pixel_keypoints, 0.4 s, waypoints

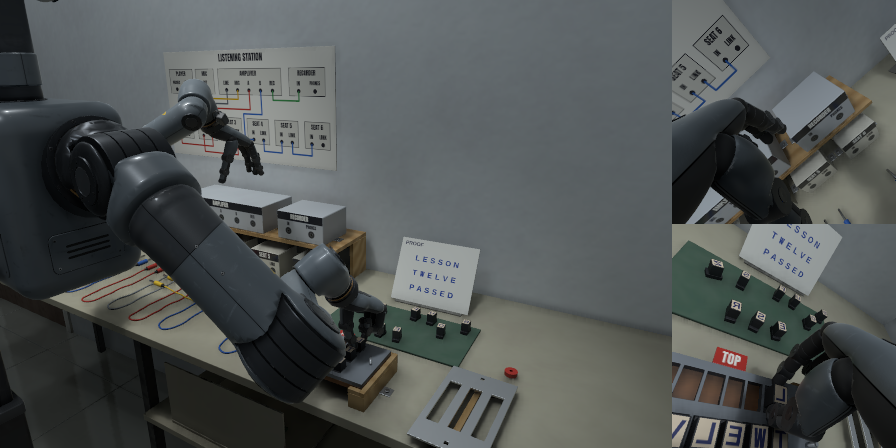R 50 238 990, 1 95 31, 79 -20 58, 8, tips 16 29 123, 25 63 125, 6 44 67, -13 41 59. L -245 -128 1239, 1 95 31, -61 25 -75, 96, tips 17 13 122, 29 -106 123, 6 -107 125, -18 -107 121. Base. Camera 607, -1 -95 -31

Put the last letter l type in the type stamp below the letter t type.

R524592501517675499529667503t500498500i500502500m500500500r500500500 L401354500 B500500500
